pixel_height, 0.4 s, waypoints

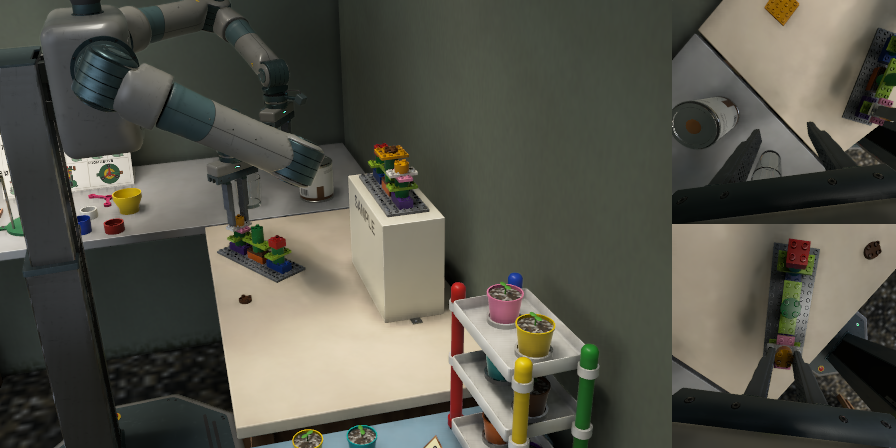R -300 809 1872, 0 100 0, -74 0 -68, 30. L -194 734 2087, 0 100 -1, -37 -1 -93, 80. Base. Camera 911, -2 41 91, 100 5 0

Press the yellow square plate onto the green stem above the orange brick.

R237215107500500500518 L280162177500500500500 B500500500
